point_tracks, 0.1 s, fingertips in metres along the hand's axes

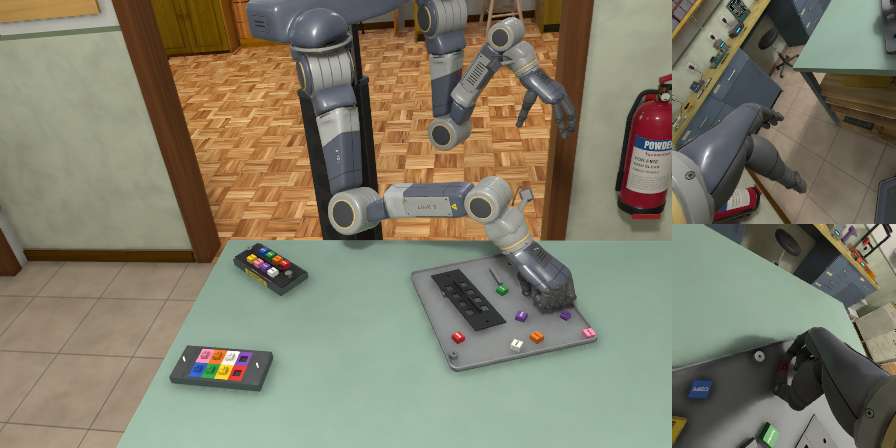R 391 151 1079, 12 82 56, 76 28 -58, 3, tips 18 33 107, 18 59 108, 7 44 67, -10 40 60, -21 40 54. L 495 -230 1382, 12 82 56, -72 -31 62, 96, tips 15 12 123, 21 -106 124, 4 -106 125, -13 -107 122, -28 -104 102. Base. Camera 775, -12 -82 -55
0: (549.4, 252.6, 1.012)
1: (538.1, 301.3, 1.086)
2: (550.2, 305.7, 1.072)
3 thumb: (0.018, 0.033, 0.107)
4 index: (0.018, 0.059, 0.108)
5 middle: (0.007, 0.044, 0.067)
6 ring: (-0.010, 0.040, 0.060)
7 little: (-0.021, 0.040, 0.054)
10: (545.4, 78.8, 1.315)
11: (519.1, 122.0, 1.417)
12: (564.8, 132.1, 1.346)
13 thumb: (0.015, 0.012, 0.123)
14 index: (0.021, -0.106, 0.124)
15 middle: (0.004, -0.106, 0.125)
16 ring: (-0.013, -0.107, 0.122)
17 little: (-0.028, -0.104, 0.102)
base: (0.000, 0.000, 0.000)

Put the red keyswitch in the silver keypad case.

0: (549.3, 250.6, 1.010)
1: (538.7, 299.8, 1.083)
2: (549.4, 303.7, 1.071)
3 thumb: (0.018, 0.038, 0.104)
4 index: (0.019, 0.052, 0.105)
5 middle: (0.007, 0.044, 0.064)
6 ring: (-0.010, 0.041, 0.058)
7 little: (-0.021, 0.041, 0.052)
10: (545.4, 78.8, 1.315)
11: (519.2, 122.1, 1.417)
12: (564.9, 132.1, 1.346)
